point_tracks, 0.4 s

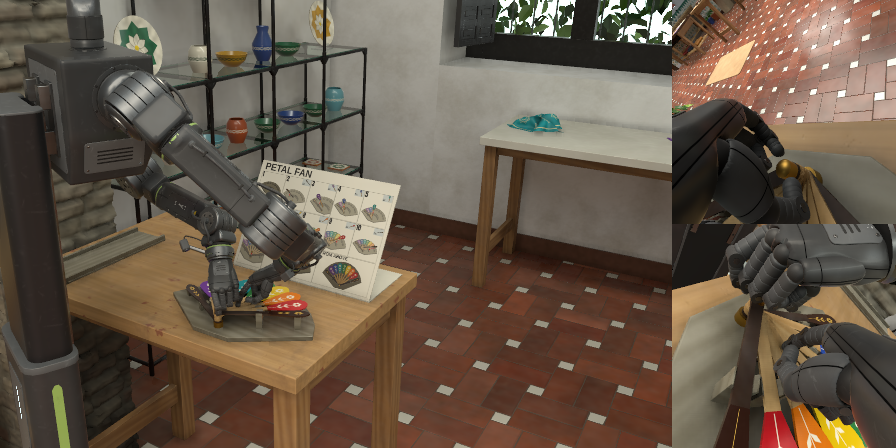R -172 191 1603, -7 93 37, -93 -19 31, 0, tips 27 66 79, 24 92 102, 4 34 54, -8 31 49, -19 32 45. L -264 197 1569, -2 94 35, -23 -35 91, 13, tips 14 -22 91, 14 -57 91, 5 -37 62, -9 -34 56, -18 -33 50. Base. Camera 1639, 2 -93 -36
0: (261.7, 258.6, 1.559)
1: (263.8, 307.2, 1.600)
2: (256.0, 305.2, 1.607)
3: (0.027, 0.066, 0.079)
4: (0.024, 0.092, 0.102)
5: (0.004, 0.034, 0.054)
6: (-0.008, 0.031, 0.049)
7: (-0.019, 0.032, 0.045)
10: (214.9, 261.9, 1.526)
11: (216.5, 307.6, 1.584)
12: (217.6, 314.4, 1.554)
13: (0.014, -0.022, 0.091)
14: (0.014, -0.057, 0.091)
15: (0.005, -0.037, 0.062)
16: (-0.009, -0.034, 0.056)
17: (-0.018, -0.033, 0.050)
base: (0.000, 0.000, 0.000)

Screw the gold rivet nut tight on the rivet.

0: (261.5, 258.9, 1.559)
1: (263.8, 307.4, 1.600)
2: (256.0, 305.5, 1.607)
3: (0.028, 0.065, 0.080)
4: (0.024, 0.091, 0.102)
6: (-0.009, 0.031, 0.050)
7: (-0.018, 0.032, 0.045)
10: (214.7, 261.7, 1.527)
11: (214.5, 307.8, 1.582)
12: (219.7, 314.0, 1.555)
13: (0.014, -0.021, 0.091)
16: (-0.009, -0.034, 0.055)
